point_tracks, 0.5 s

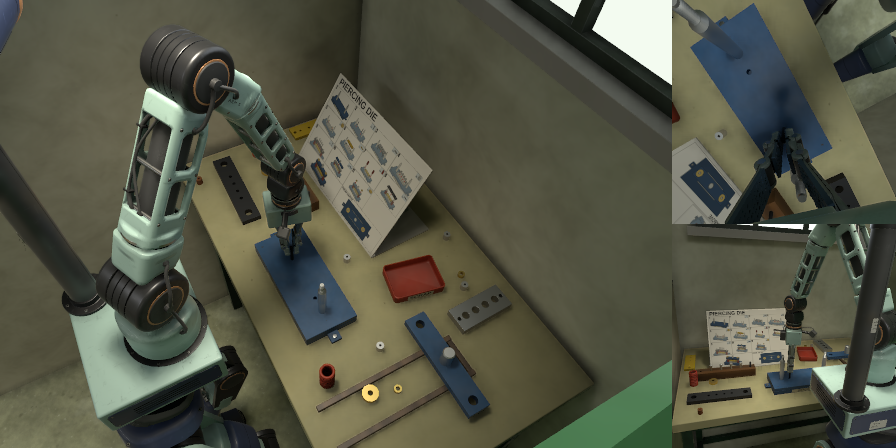R -107 53 1224, -2 60 80, -97 18 -15, 7. Base. Camera 1099, 2 -60 -80
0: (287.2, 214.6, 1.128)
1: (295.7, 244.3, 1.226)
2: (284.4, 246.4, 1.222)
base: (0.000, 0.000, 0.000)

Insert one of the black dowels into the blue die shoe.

0: (287.1, 215.9, 1.131)
1: (294.2, 245.6, 1.229)
2: (285.9, 247.2, 1.226)
